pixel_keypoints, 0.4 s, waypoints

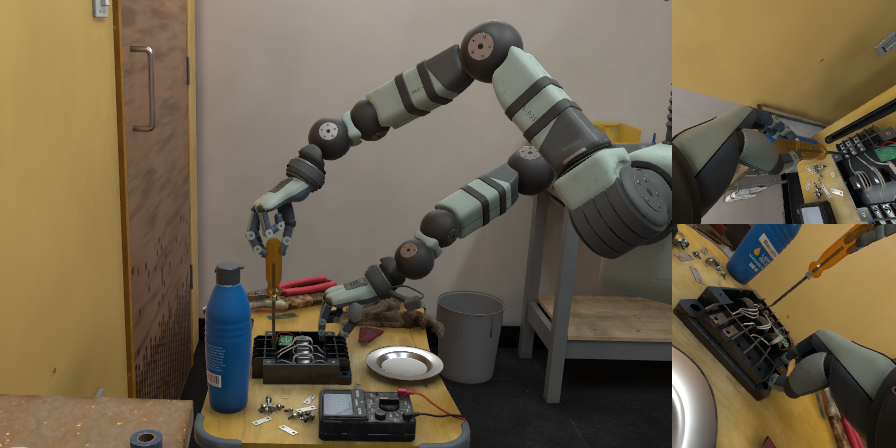R -11 198 1338, -34 92 21, -93 -30 -22, 7, tips 13 25 104, 13 51 106, 6 38 53, -9 36 46. L -101 41 1218, 2 100 6, 93 -4 36, 16, tips 12 -25 104, 20 -51 105, 5 -56 105, -9 -36 47. Camera 566, 3 -97 -26

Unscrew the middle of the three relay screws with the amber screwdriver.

R516576501498670500488666501t503520493i505476488m500500500r500500500 L450427494444540489433536508t501482494i499504499m499514494r500500500
